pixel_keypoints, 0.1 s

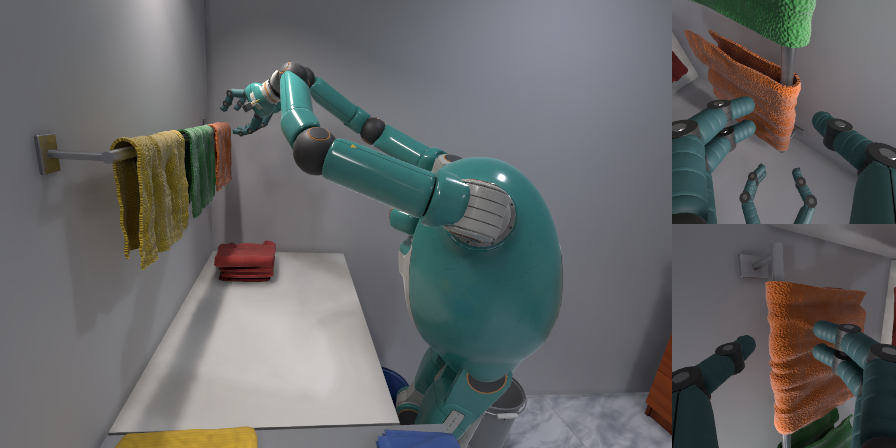R -305 -359 1232, -86 43 26, 50 81 31, 51, tips 0 -34 146, 12 33 146, -12 34 147. L -293 -299 1049, -80 29 53, -49 -82 -30, 50, tips 0 34 145, 12 -33 146, -12 -33 146. Base. Camera 1356, 6 -96 -29

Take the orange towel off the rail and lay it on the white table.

R434313504399328506410352504t500500499i500499500m500499500 L422315508387330509399358507t500500501i500501500m500501500 B500500500
